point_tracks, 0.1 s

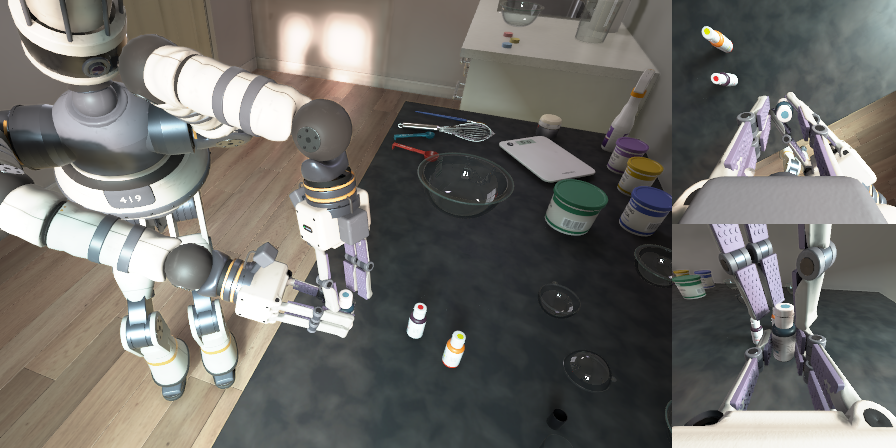R 7 131 614, 95 30 3, -17 62 -77, 26. L 13 93 584, 12 87 49, -76 40 -51, 36. Camera 598, 3 -77 -64
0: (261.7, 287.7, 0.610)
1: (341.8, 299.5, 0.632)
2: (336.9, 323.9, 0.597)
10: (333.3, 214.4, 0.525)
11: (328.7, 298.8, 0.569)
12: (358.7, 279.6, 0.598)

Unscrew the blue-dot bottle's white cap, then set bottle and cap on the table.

0: (261.7, 287.6, 0.610)
1: (340.5, 305.9, 0.622)
2: (338.3, 316.8, 0.606)
10: (340.7, 216.6, 0.515)
11: (329.5, 298.2, 0.567)
12: (359.6, 279.0, 0.596)
